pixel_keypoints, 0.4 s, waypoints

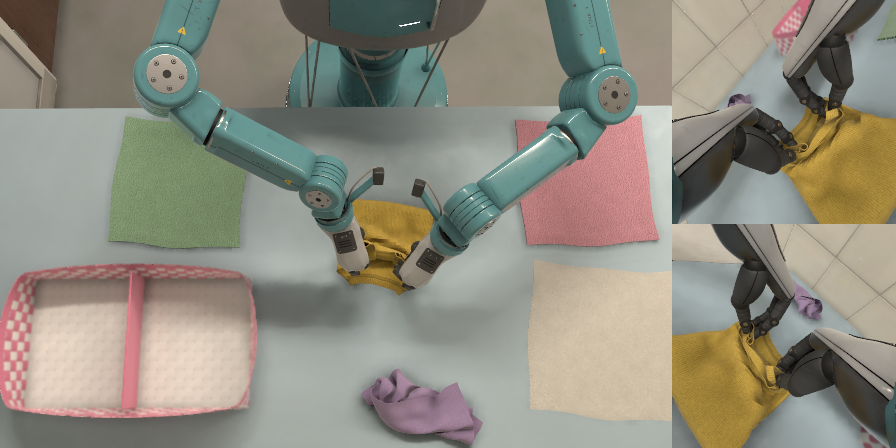R 42 48 1244, 13 6 99, 19 98 -9, 0, tips 13 44 123, 21 54 125, 4 53 125. L 132 72 1238, -7 4 100, 48 -88 7, 0, tips 17 -43 123, 27 -53 125, 4 -51 123. Base. Camera 2042, 0 -23 -97

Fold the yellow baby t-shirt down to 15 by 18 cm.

R517514505524511504526526505t505524487i498481491m501492495 L587538505577530505572545505t502475487i493516492m500506497 B525495500
